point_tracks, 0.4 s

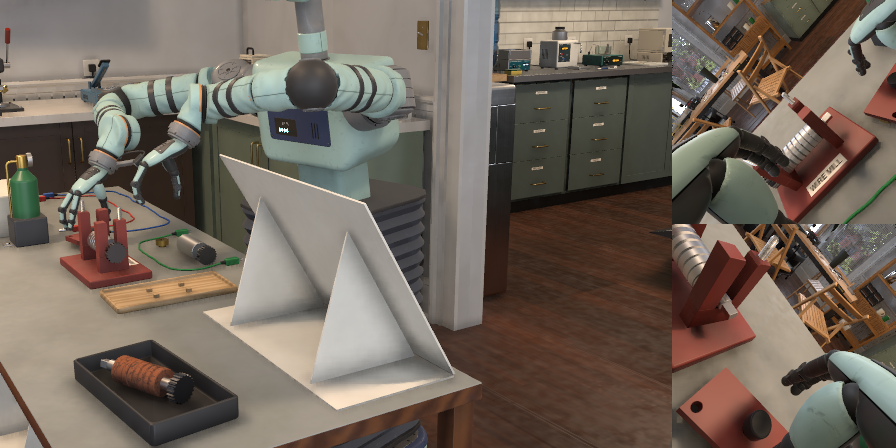R -523 -6 1784, 0 97 25, -69 18 -70, 78, tips 12 -6 104, 18 85 106, 3 85 105. L -349 -55 1659, 0 97 24, 83 -13 54, 63, tips 12 -2 105, 18 -77 106, 3 -77 106. Base. Camera 496, 0 -97 -25
0: (82.9, 164.1, 1.753)
1: (107.8, 215.9, 1.818)
2: (66.4, 224.3, 1.749)
3: (0.012, -0.006, 0.104)
4: (0.018, 0.085, 0.106)
5: (0.003, 0.085, 0.105)
10: (154.4, 134.0, 1.630)
11: (177.0, 192.5, 1.681)
12: (137.1, 197.3, 1.636)
13: (0.012, -0.002, 0.105)
14: (0.018, -0.077, 0.106)
15: (0.003, -0.077, 0.106)
base: (0.000, 0.000, 0.000)

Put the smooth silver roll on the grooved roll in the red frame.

0: (83.0, 164.0, 1.754)
1: (107.8, 215.8, 1.818)
2: (66.3, 224.2, 1.750)
10: (187.6, 153.9, 1.677)
11: (209.2, 209.9, 1.728)
12: (171.2, 215.4, 1.684)
13: (0.013, -0.001, 0.105)
14: (0.018, -0.078, 0.106)
